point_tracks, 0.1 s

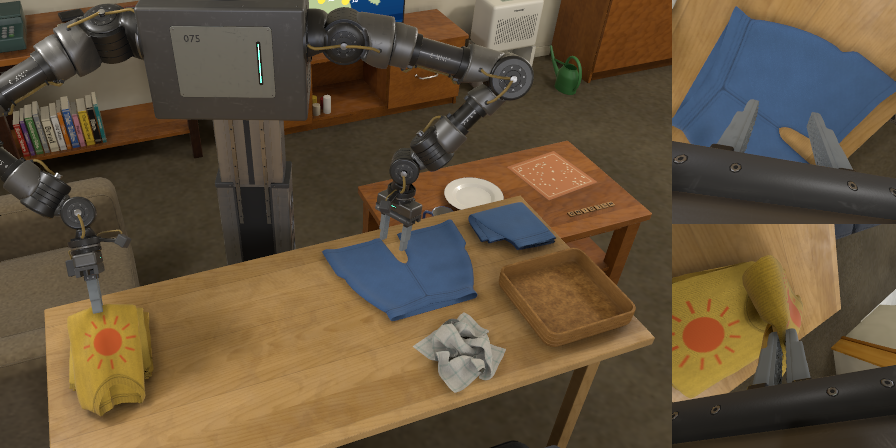R -521 182 1462, 18 98 3, 22 -1 -97, 7. L 147 41 1706, -9 86 50, -71 -41 57, 55. Base. Camera 2037, 0 -77 -64
0: (86.0, 252.3, 1.458)
1: (97.4, 305.4, 1.475)
2: (95.9, 306.8, 1.449)
10: (399.2, 197.7, 1.646)
11: (381.4, 232.8, 1.728)
12: (403.8, 245.3, 1.685)
base: (0.000, 0.000, 0.000)

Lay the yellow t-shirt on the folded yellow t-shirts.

0: (86.9, 250.9, 1.475)
1: (97.9, 303.8, 1.488)
2: (96.3, 304.8, 1.462)
10: (399.1, 197.6, 1.647)
11: (381.4, 232.8, 1.728)
12: (403.7, 245.3, 1.685)
